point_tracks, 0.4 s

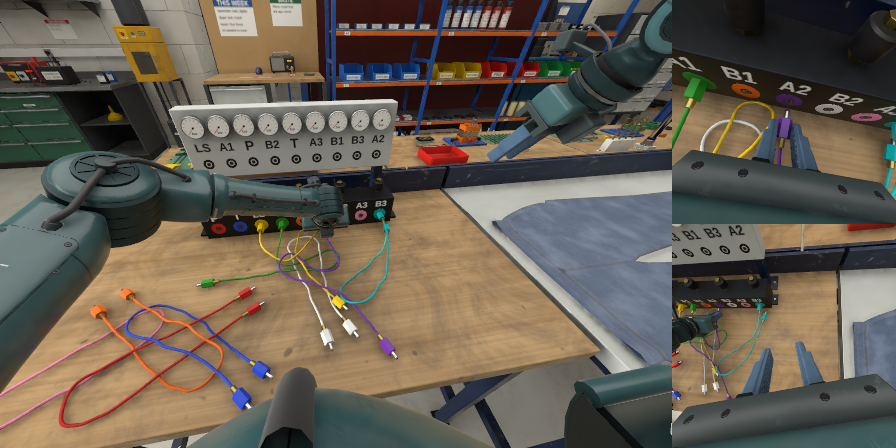R 304 -129 404, -21 35 91, 92 -24 30, 32. L -34 9 643, -8 22 97, 99 -9 11, 18. Base. Camera 455, 0 -77 -63
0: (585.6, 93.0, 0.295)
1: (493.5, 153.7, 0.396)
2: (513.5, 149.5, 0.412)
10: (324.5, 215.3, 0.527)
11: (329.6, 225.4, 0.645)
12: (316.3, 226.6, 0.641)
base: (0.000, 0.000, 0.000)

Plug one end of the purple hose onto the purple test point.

0: (585.6, 93.0, 0.295)
1: (493.5, 153.6, 0.396)
2: (513.5, 149.4, 0.412)
10: (324.0, 212.3, 0.535)
11: (325.8, 222.7, 0.653)
12: (318.8, 223.4, 0.651)
